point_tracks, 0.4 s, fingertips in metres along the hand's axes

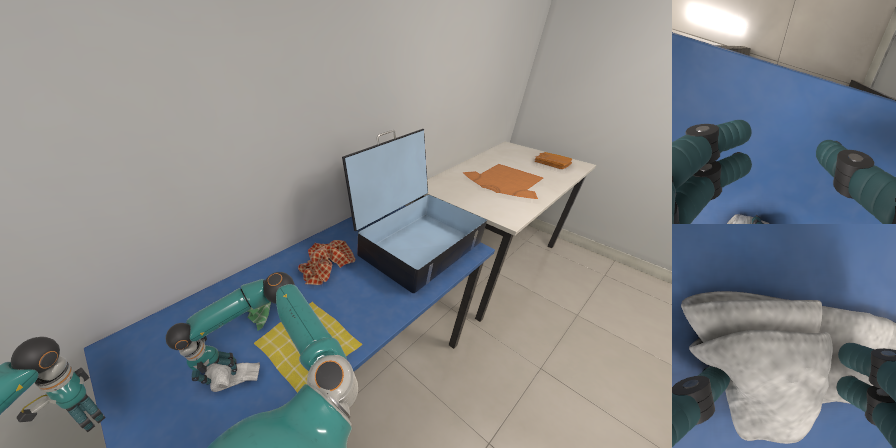R -375 488 1044, 26 74 62, 91 -41 12, 68, tips 0 -43 145, 12 42 146, -12 41 146. L -600 458 780, 1 83 56, -81 -32 49, 40, tips 0 29 146, 12 -28 146, -12 -28 146. Base. Camera 1011, -1 -83 -56
0: (200.2, 355.4, 0.970)
1: (206.4, 379.8, 1.039)
2: (232.0, 367.2, 1.049)
3 thumb: (0.000, -0.043, 0.145)
4 index: (0.012, 0.042, 0.146)
5 middle: (-0.012, 0.041, 0.146)
10: (63.2, 385.3, 0.713)
11: (82.1, 404.7, 0.795)
12: (93.0, 419.8, 0.766)
13 thumb: (0.000, 0.029, 0.146)
14 index: (0.012, -0.028, 0.146)
15 middle: (-0.012, -0.028, 0.146)
base: (0.000, 0.000, 0.000)

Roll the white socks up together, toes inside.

0: (200.4, 355.6, 0.970)
1: (208.2, 379.3, 1.040)
2: (230.6, 368.3, 1.049)
3 thumb: (0.000, -0.038, 0.145)
4 index: (0.012, 0.037, 0.146)
5 middle: (-0.012, 0.036, 0.146)
10: (63.2, 385.2, 0.713)
11: (82.2, 404.6, 0.795)
12: (93.1, 419.7, 0.766)
13 thumb: (0.000, 0.030, 0.145)
14 index: (0.012, -0.029, 0.146)
15 middle: (-0.012, -0.029, 0.146)
